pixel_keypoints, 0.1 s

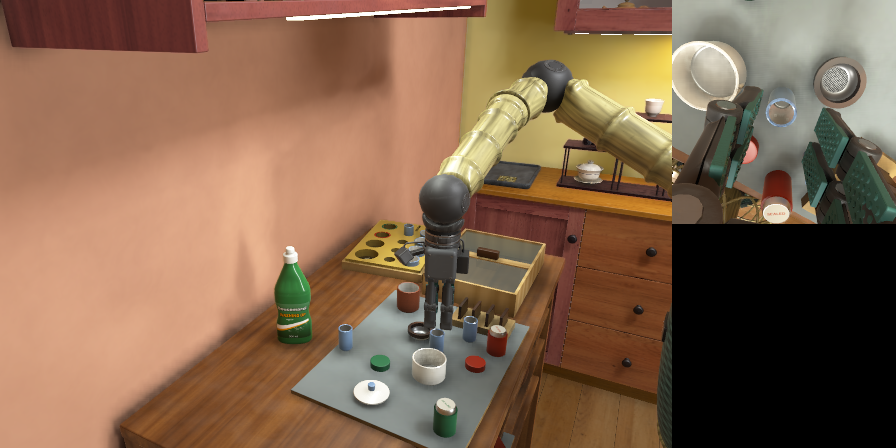R 198 169 1037, 3 93 37, 24 -37 90, 44. Camera 1408, -2 -92 -38

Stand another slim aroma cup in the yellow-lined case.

R604556504600653504602626504
